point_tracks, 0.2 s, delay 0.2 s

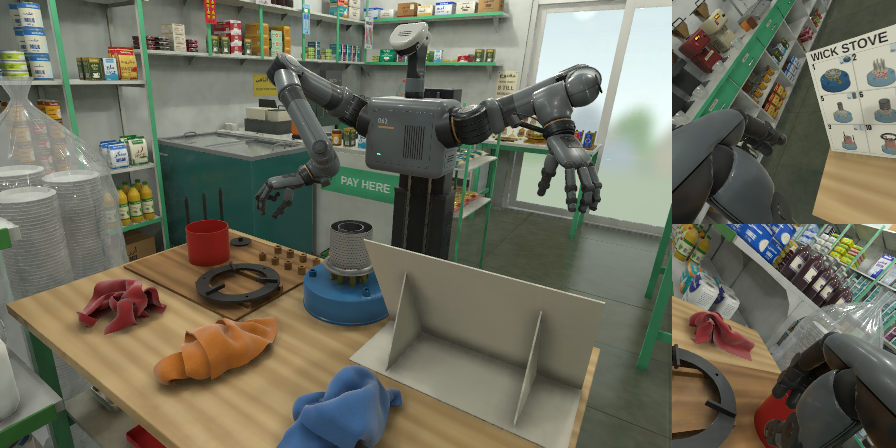R -194 -35 1258, -40 89 23, -89 -32 -33, 21, tips 16 28 123, 25 65 125, 6 65 124, -13 40 66. L 484 -57 935, -2 94 33, -18 -33 93, 96, tips 17 13 122, 29 -106 123, 6 -107 125, -18 -107 121. Camera 579, 2 -94 -33
0: (284.1, 173.4, 1.231)
1: (275.2, 213.2, 1.265)
2: (262.1, 208.6, 1.251)
3: (0.016, 0.028, 0.123)
4: (0.025, 0.065, 0.125)
5: (0.006, 0.065, 0.124)
6: (-0.013, 0.040, 0.066)
10: (568.7, 141.3, 0.895)
11: (541.1, 190.1, 0.989)
12: (576.5, 204.6, 0.881)
13: (0.017, 0.013, 0.122)
14: (0.029, -0.106, 0.123)
15: (0.006, -0.107, 0.125)
16: (-0.018, -0.107, 0.121)

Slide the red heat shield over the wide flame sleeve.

0: (259.0, 176.8, 1.282)
1: (250.6, 214.8, 1.316)
2: (237.8, 210.2, 1.303)
6: (-0.013, 0.040, 0.067)
10: (568.7, 141.3, 0.895)
11: (541.1, 190.1, 0.989)
12: (576.6, 204.6, 0.881)
